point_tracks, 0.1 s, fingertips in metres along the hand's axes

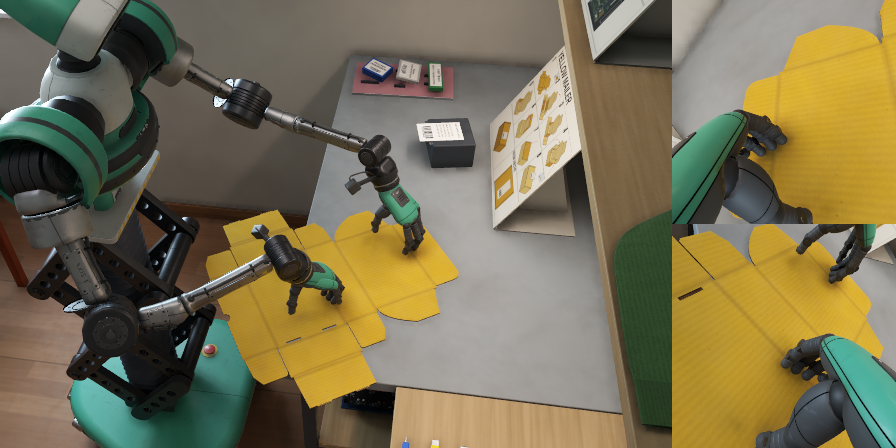R -57 164 1521, -15 75 64, 77 -32 55, 76, tips 15 2 125, 21 92 125, 4 94 125, -12 92 122, -28 93 108. L 129 33 1655, -15 67 73, -79 -53 32, 75, tips 15 -2 125, 21 -92 125, 4 -93 125, -13 -92 122, -27 -94 107. Base. Camera 2000, -1 -72 -70
0: (315.6, 259.3, 1.444)
1: (290.3, 308.2, 1.495)
2: (325.9, 291.3, 1.547)
3 thumb: (0.015, 0.002, 0.125)
4 index: (0.021, 0.092, 0.125)
5 middle: (0.004, 0.094, 0.125)
6 ring: (-0.012, 0.092, 0.122)
7 little: (-0.028, 0.093, 0.108)
10: (401.6, 201.9, 1.567)
11: (373.9, 226.5, 1.670)
12: (407.2, 248.5, 1.639)
13 thumb: (0.015, -0.002, 0.125)
14 index: (0.021, -0.092, 0.125)
15 middle: (0.004, -0.093, 0.125)
16 ring: (-0.013, -0.092, 0.122)
17 little: (-0.027, -0.094, 0.107)
base: (0.000, 0.000, 0.000)

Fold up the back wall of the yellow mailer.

0: (317.2, 259.3, 1.452)
1: (289.3, 307.2, 1.502)
2: (327.5, 291.3, 1.556)
4 index: (0.021, 0.091, 0.125)
5 middle: (0.005, 0.102, 0.125)
6 ring: (-0.012, 0.092, 0.121)
7 little: (-0.028, 0.094, 0.107)
10: (406.4, 206.4, 1.566)
11: (377.4, 229.4, 1.670)
12: (411.7, 253.4, 1.638)
13 thumb: (0.015, -0.003, 0.125)
14 index: (0.021, -0.092, 0.126)
15 middle: (0.004, -0.104, 0.126)
17 little: (-0.028, -0.094, 0.108)
